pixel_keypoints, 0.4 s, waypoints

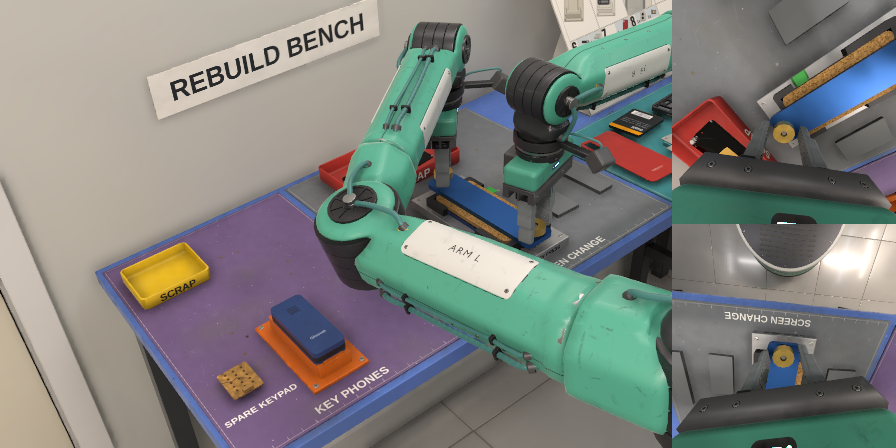R 281 1 1088, 10 81 58, -63 51 -59, 42. L 171 -85 1226, 11 80 58, -16 59 -79, 42. Base. Camera 719, -11 -81 -58

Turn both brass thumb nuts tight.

R702391499689481506706518493 L603318500621428504592409497 B500500500
